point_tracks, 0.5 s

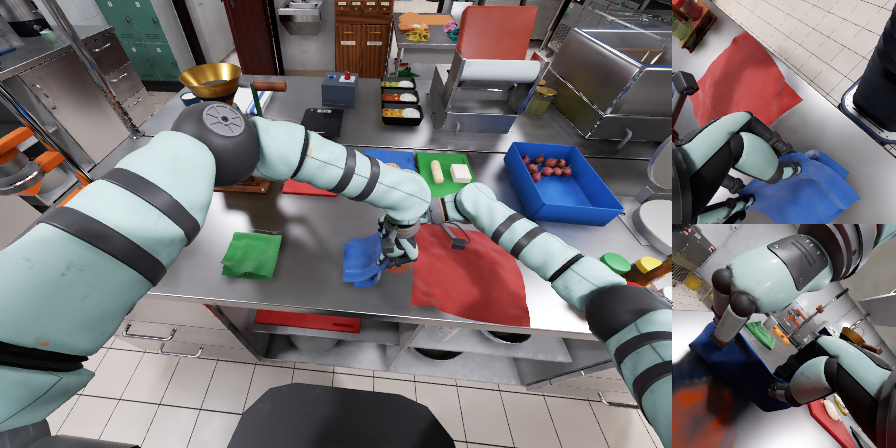R 118 24 632, -49 53 69, -87 -37 -33, 0, tips 13 29 105, 19 41 105, 4 41 105. L 110 89 577, -50 53 69, -86 -37 -34, 0, tips 12 -27 105, 18 -39 105, 4 -40 106. Base. Head 6 46. Camera 1425, -1 -64 -77
0: (418.0, 204.5, 0.549)
1: (386.4, 234.4, 0.636)
2: (379.8, 231.4, 0.629)
3: (0.013, 0.029, 0.105)
4: (0.019, 0.041, 0.105)
5: (0.004, 0.041, 0.105)
10: (423.7, 236.5, 0.495)
11: (380.7, 261.5, 0.574)
12: (387.9, 264.4, 0.581)
13: (0.012, -0.027, 0.105)
14: (0.018, -0.039, 0.105)
15: (0.004, -0.040, 0.106)
base: (0.000, 0.000, 0.000)
head: (0.098, 0.799)

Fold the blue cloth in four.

0: (426.1, 213.6, 0.570)
1: (394.4, 241.3, 0.657)
2: (388.1, 238.5, 0.650)
3: (0.014, 0.047, 0.098)
4: (0.016, 0.028, 0.099)
5: (0.004, 0.036, 0.103)
10: (431.8, 245.6, 0.515)
11: (389.6, 268.5, 0.595)
12: (396.4, 271.2, 0.601)
13: (0.015, -0.047, 0.098)
14: (0.016, -0.029, 0.100)
15: (0.004, -0.034, 0.102)
head: (0.100, 0.799)
